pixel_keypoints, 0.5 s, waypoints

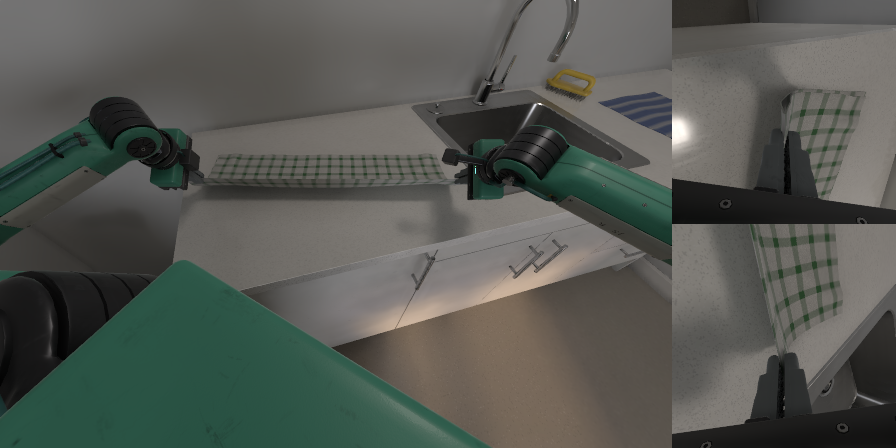R 291 -106 604, -1 -2 100, 0 -100 -2, 3. L -325 -110 607, -1 18 98, -1 -98 18, 2. Camera 1383, 0 -64 -77

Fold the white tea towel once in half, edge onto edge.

R653470511622485508622467509 L331452512364465511363483509
